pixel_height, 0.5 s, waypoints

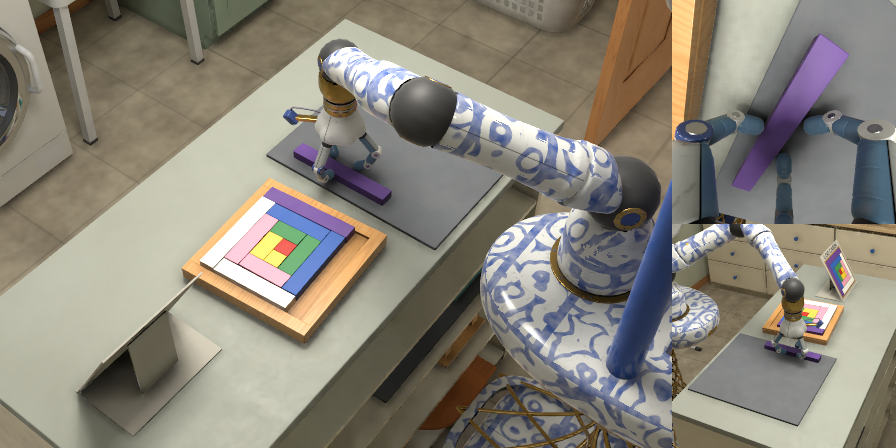R -3 1294 1277, 0 100 -1, 62 1 79, 48, tips 0 -32 133, 28 16 133, -27 16 133. Base. Camera 1315, -1 75 66, 100 1 0

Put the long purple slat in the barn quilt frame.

R340166022500500500480t500505500i490495500m509494500 B500500500
